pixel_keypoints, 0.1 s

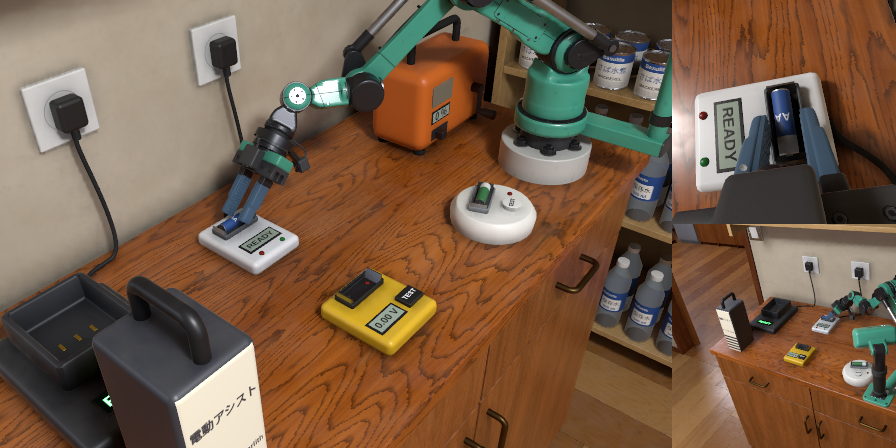R -137 -19 925, -44 90 -3, -76 -36 54, 23. Camera 565, -2 -81 -58

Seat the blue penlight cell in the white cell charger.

R442343490416465488393449491
